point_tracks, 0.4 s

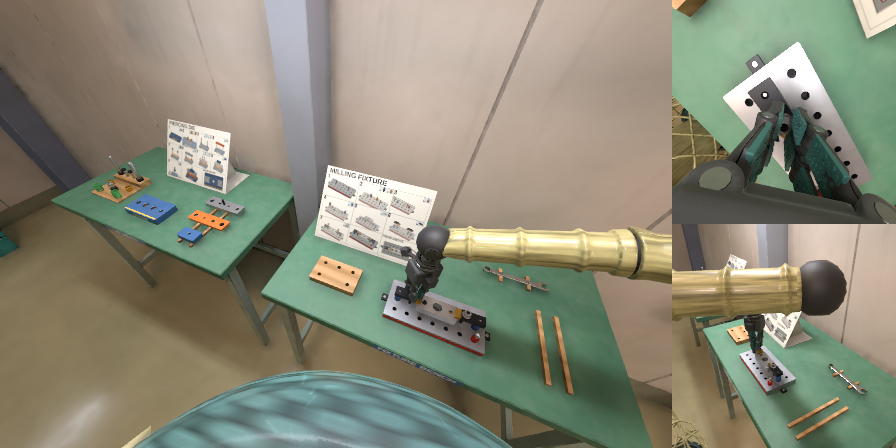R 243 210 773, 0 71 70, 96 -19 19, 13. Base. Camera 1639, 0 -71 -70
0: (422.7, 267.9, 0.689)
1: (408.5, 291.9, 0.770)
2: (418.0, 289.3, 0.776)
base: (0.000, 0.000, 0.000)

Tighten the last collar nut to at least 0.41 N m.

0: (422.4, 267.6, 0.690)
1: (408.6, 288.3, 0.779)
2: (417.4, 292.4, 0.768)
